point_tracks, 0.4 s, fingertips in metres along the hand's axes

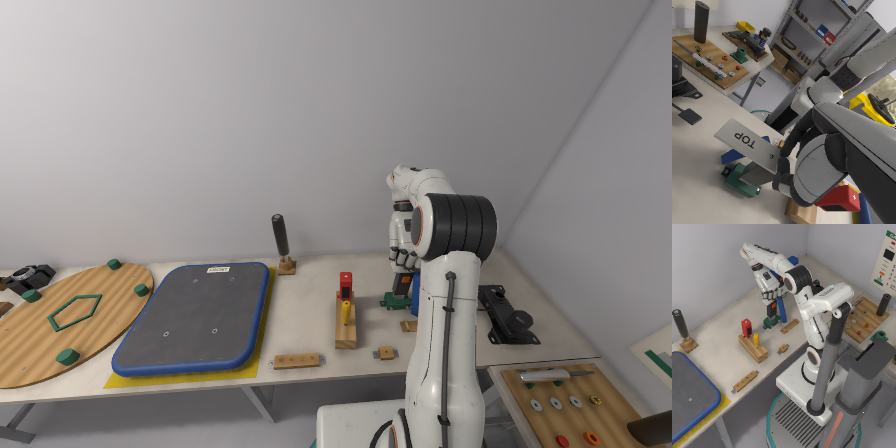R 244 142 775, -1 79 62, 7 61 -79, 0, tips 24 54 155, 26 78 157, 9 62 95, -14 59 85, -30 58 77. Base. Camera 1566, 0 -79 -62
0: (413.3, 238.2, 0.701)
1: (404.7, 261.9, 0.782)
2: (406.5, 266.3, 0.767)
3 thumb: (0.024, 0.054, 0.155)
4 index: (0.026, 0.078, 0.157)
5 middle: (0.009, 0.062, 0.095)
6 ring: (-0.014, 0.059, 0.085)
7 little: (-0.030, 0.058, 0.077)
base: (0.000, 0.000, 0.000)

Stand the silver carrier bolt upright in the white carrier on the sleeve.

0: (412.7, 238.4, 0.702)
1: (404.2, 262.0, 0.784)
2: (406.0, 266.4, 0.768)
3 thumb: (0.025, 0.055, 0.155)
4 index: (0.027, 0.075, 0.155)
5 middle: (0.009, 0.063, 0.095)
6 ring: (-0.015, 0.059, 0.085)
